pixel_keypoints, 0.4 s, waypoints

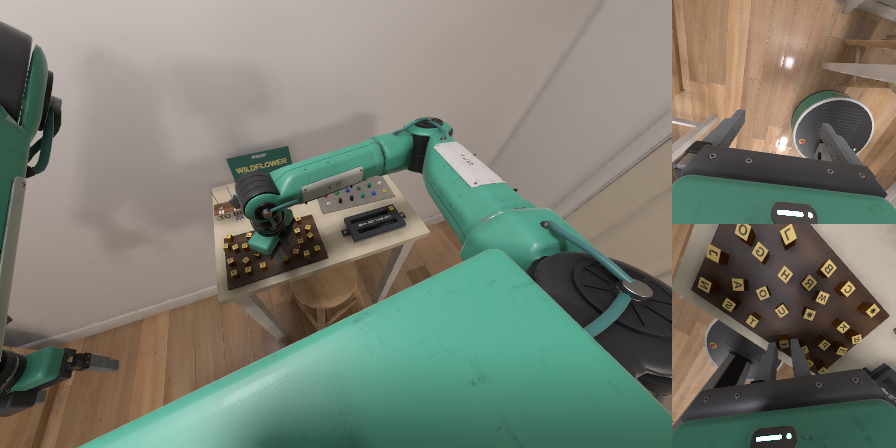R -138 73 574, 0 59 81, 36 -75 55, 20. L -503 303 432, 0 60 80, 91 -33 25, 110. Base. Head -24 53. Camera 561, 0 -60 -80

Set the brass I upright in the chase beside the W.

R435505522443555518450536518 L166728500279708500199758500 B500500500
